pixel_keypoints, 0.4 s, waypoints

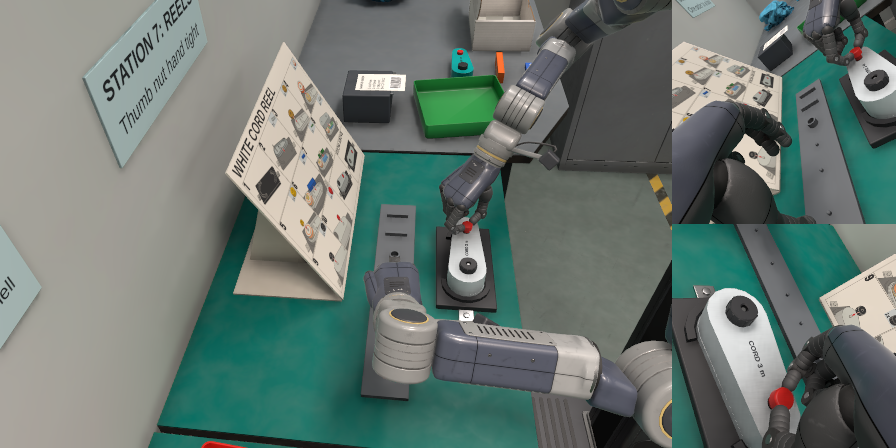R 246 8 1032, 7 74 67, -83 42 -37, 6, tips 18 31 106, 18 61 108, 7 44 67, -10 41 59, -22 40 54. L 101 125 838, 5 45 89, 1 89 -45, 65, tips 15 -7 125, 24 -87 126, 7 -86 125, -10 -40 66, -21 -39 60. Base. Camera 794, -6 -72 -69

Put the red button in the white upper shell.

R633435506630506504623513506t500502499i501496498m500500501r500500500l501500501 L569577500566661499562579501t500500500i500500500m500500500r500500499l500500500 B500500500
